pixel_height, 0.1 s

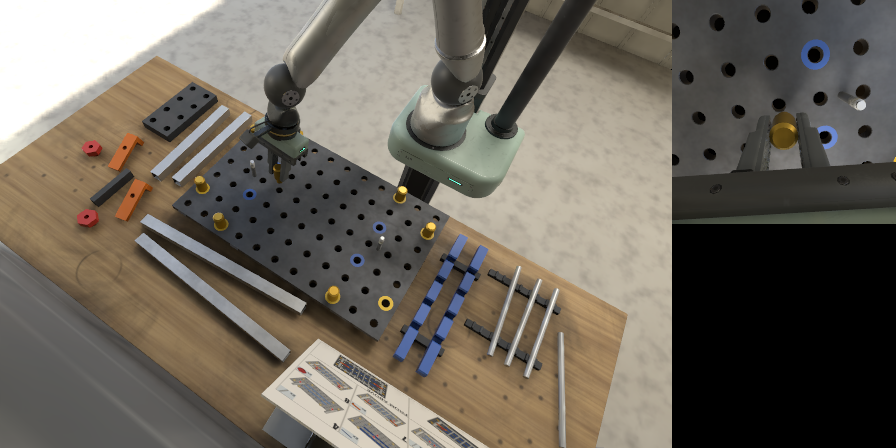R -82 709 529, -10 99 -13, -80 0 60, 23. Base. Camera 807, 6 87 49, 100 -7 0

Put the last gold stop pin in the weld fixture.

R292186099500494499477 B500500500
